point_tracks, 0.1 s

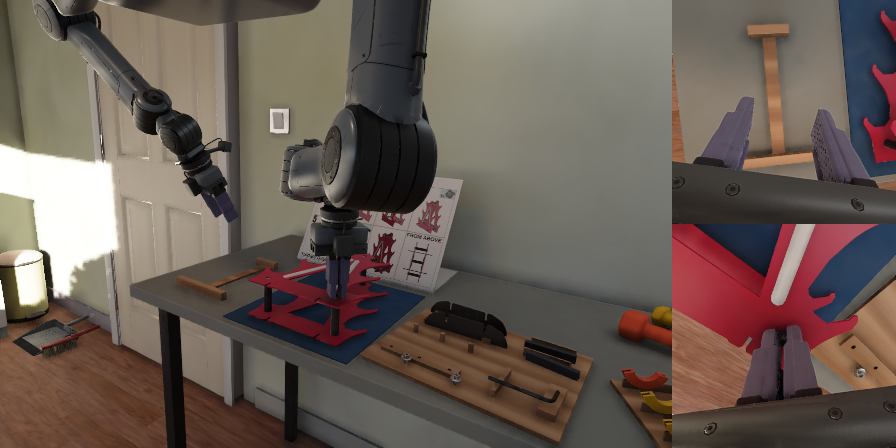R 2 120 789, -3 97 23, 97 -3 25, 8. L -268 -27 1026, 31 80 51, 67 20 -72, 53. Base. Camera 400, 4 -97 -24
0: (338.1, 225.1, 0.761)
1: (328.4, 288.9, 0.785)
2: (343.3, 287.9, 0.792)
10: (199.3, 168.6, 0.965)
11: (230.8, 214.7, 1.000)
12: (216.0, 209.2, 1.052)
base: (0.000, 0.000, 0.000)

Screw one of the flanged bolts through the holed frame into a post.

0: (338.1, 224.3, 0.762)
1: (330.4, 287.0, 0.792)
2: (341.1, 288.2, 0.788)
10: (199.3, 168.5, 0.964)
11: (230.8, 214.7, 0.999)
12: (216.0, 209.2, 1.052)
